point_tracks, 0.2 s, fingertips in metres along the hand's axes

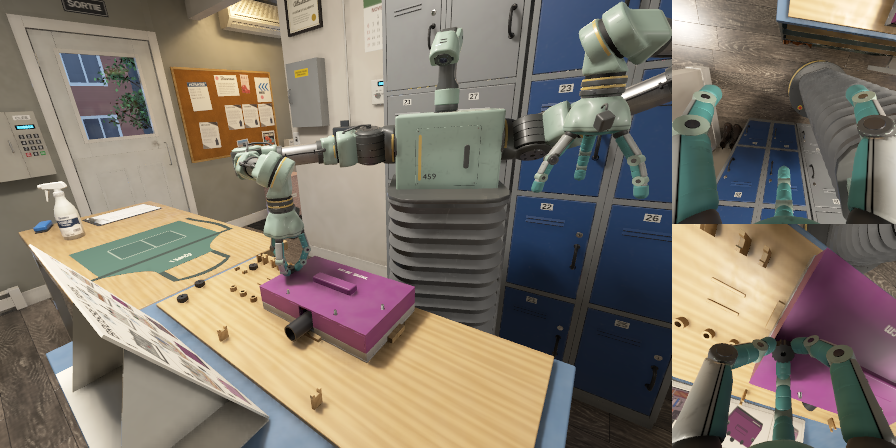R -115 107 772, 8 94 34, 75 17 -63, 20, tips 0 -18 145, 14 9 146, -16 8 146. L 460 -76 578, 7 94 34, -100 6 6, 142, tips 0 82 147, 71 -41 147, -71 -41 147. Base. Camera 445, -7 -94 -34
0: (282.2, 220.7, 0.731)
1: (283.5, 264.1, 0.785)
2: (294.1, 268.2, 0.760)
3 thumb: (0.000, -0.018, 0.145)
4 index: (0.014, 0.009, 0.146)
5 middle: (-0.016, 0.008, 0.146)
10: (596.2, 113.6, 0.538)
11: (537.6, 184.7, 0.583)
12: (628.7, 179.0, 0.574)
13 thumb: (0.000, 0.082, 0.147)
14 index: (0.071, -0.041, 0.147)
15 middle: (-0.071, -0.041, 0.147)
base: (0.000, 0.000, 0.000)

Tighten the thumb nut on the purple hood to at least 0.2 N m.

0: (282.0, 220.4, 0.731)
1: (287.9, 263.7, 0.784)
2: (289.2, 268.1, 0.761)
3 thumb: (0.000, -0.010, 0.141)
4 index: (0.003, 0.003, 0.140)
5 middle: (-0.005, 0.002, 0.140)
